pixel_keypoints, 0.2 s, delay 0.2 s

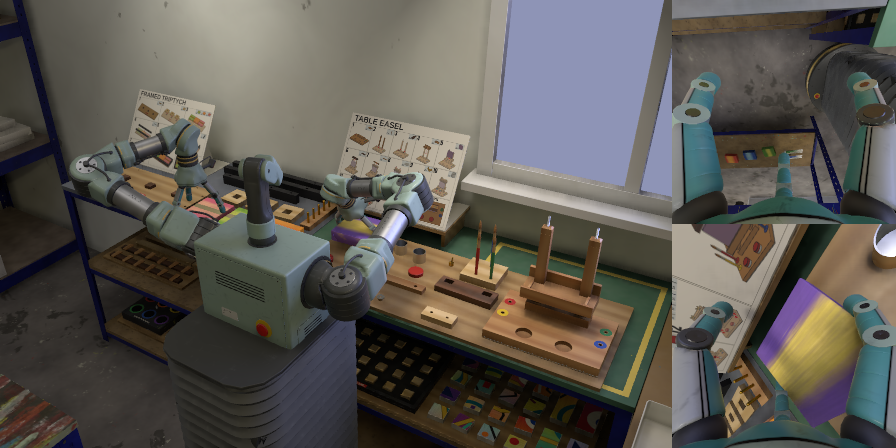R 89 -19 2096, 37 35 86, -37 91 -20, 137, tips 0 -70 149, 70 36 146, -72 37 145. L -423 -47 1981, 3 87 50, 99 2 -10, 142, tips 0 82 147, 71 -41 147, -71 -41 147. Base. Camera 1131, -3 -86 -50

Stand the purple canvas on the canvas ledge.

R513463496535454496519514497t500500500i488498503m511498504 L354422500 B500500500
